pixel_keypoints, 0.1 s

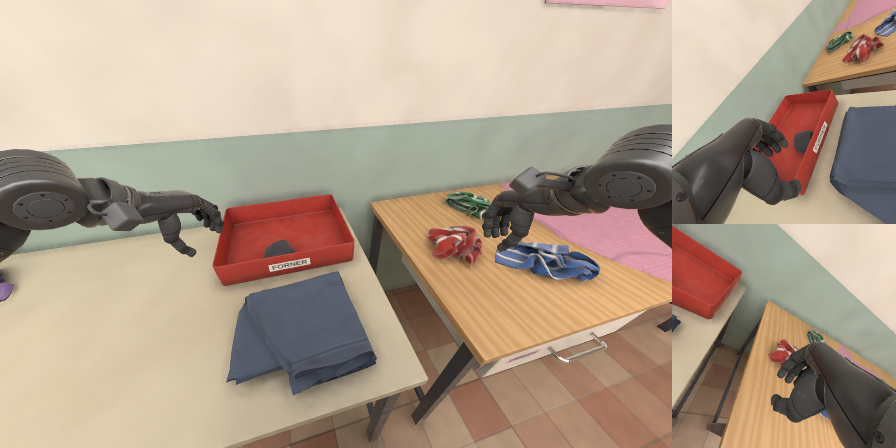R 324 29 451, 0 79 61, 1 -61 79, 25, tips 15 27 124, 21 67 125, 4 67 125, -13 68 121, -28 69 110. L -268 29 453, 7 69 72, -42 68 -61, 51, tips 15 -14 124, 21 -79 125, 4 -79 125, -12 -80 122, -27 -82 109. Base. Head 0 34. Camera 584, 0 -79 -61

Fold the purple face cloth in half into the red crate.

R689439497664531498652509498t500499501i500501500m500500500l500500500 L329449500353539500379502500t500500500i500501500r500500500 B493528513
